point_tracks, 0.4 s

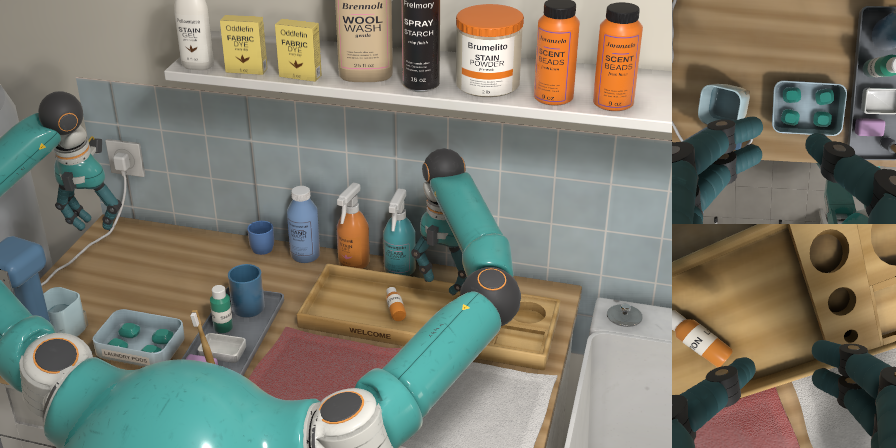R 199 103 1943, 5 85 53, 81 28 -52, 41, tips 0 -30 146, 12 28 147, -12 28 146. L -435 -6 1882, 9 76 65, 95 14 -29, 31, tips 0 25 145, 12 -23 146, -12 -24 147. Base. Camera 1258, -5 -84 -54
0: (442.4, 223.6, 1.879)
1: (427.9, 273.3, 1.958)
2: (456.2, 283.4, 1.927)
3: (0.000, -0.030, 0.146)
4: (0.012, 0.028, 0.147)
5: (-0.012, 0.028, 0.146)
10: (77.0, 166.8, 1.804)
11: (106.0, 221.4, 1.874)
12: (81.0, 217.6, 1.889)
13: (0.000, 0.025, 0.145)
14: (0.012, -0.023, 0.146)
15: (-0.012, -0.024, 0.147)
base: (0.000, 0.000, 0.000)

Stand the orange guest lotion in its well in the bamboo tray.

0: (417.7, 222.5, 1.906)
1: (400.6, 274.3, 1.977)
2: (435.1, 278.4, 1.961)
3: (0.000, -0.032, 0.146)
4: (0.012, 0.030, 0.147)
5: (-0.012, 0.031, 0.146)
10: (77.1, 166.9, 1.804)
11: (106.3, 221.6, 1.874)
12: (81.0, 217.7, 1.889)
13: (0.000, 0.025, 0.146)
14: (0.012, -0.024, 0.147)
15: (-0.012, -0.024, 0.146)
